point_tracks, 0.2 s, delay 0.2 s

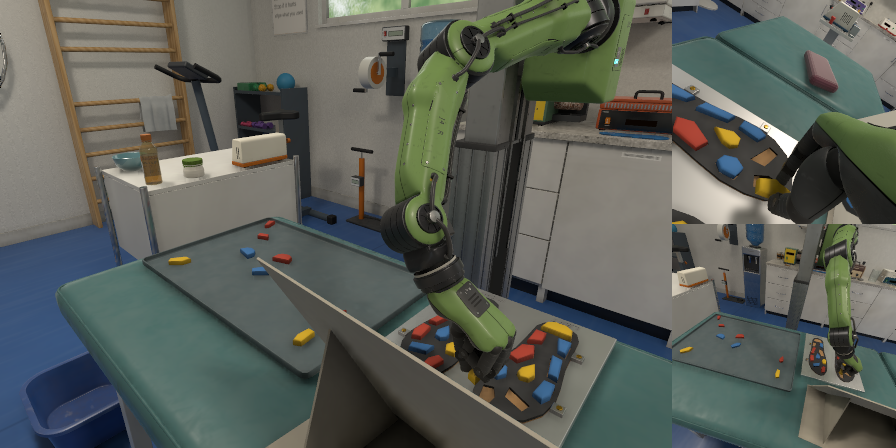R 194 199 561, 4 89 45, 73 28 -63, 4, tips 15 33 124, 16 59 126, 7 45 63, -10 43 56. Base. Camera 452, -2 -93 -36
0: (486.9, 297.4, 0.507)
1: (467.6, 363.6, 0.569)
2: (484.4, 372.6, 0.554)
3: (0.015, 0.033, 0.124)
4: (0.016, 0.059, 0.126)
5: (0.007, 0.045, 0.063)
6: (-0.010, 0.043, 0.056)
base: (0.000, 0.000, 0.000)

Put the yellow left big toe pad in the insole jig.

0: (483.0, 296.5, 0.509)
1: (465.9, 363.6, 0.569)
2: (479.5, 370.9, 0.557)
3: (0.017, 0.044, 0.121)
4: (0.018, 0.047, 0.121)
5: (0.007, 0.045, 0.064)
6: (-0.010, 0.042, 0.057)
base: (0.006, 0.000, 0.019)
